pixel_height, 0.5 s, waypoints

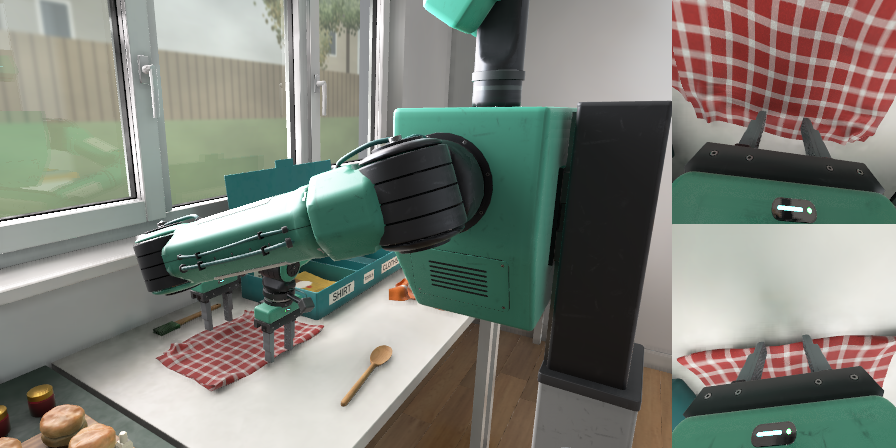R -128 522 926, -3 100 2, -57 0 -82, 54. L -292 504 1037, 4 100 -3, -58 0 -82, 52. Base. Camera 543, 0 24 97, 100 0 0

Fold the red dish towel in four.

R275345026500501499500 L219325025500500500503 B500500500
